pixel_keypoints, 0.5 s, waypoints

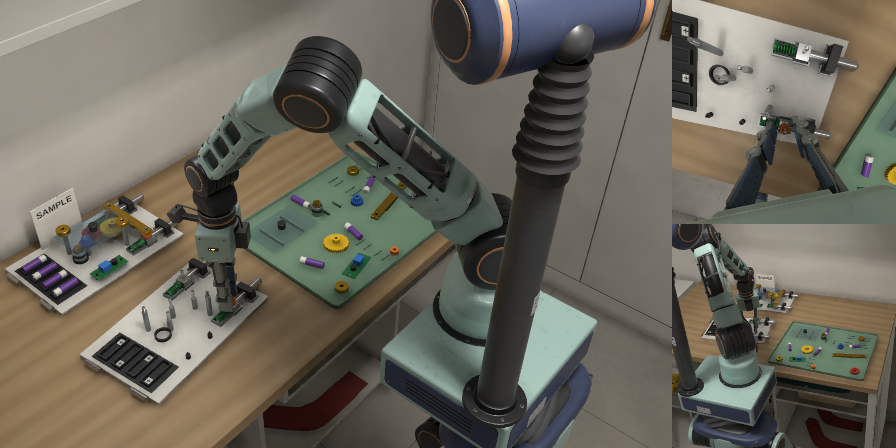R -200 129 1432, 0 77 64, 9 -64 76, 28. Base. Camera 1068, 0 -77 -64

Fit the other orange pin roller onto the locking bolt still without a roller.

R384505482 B500500500
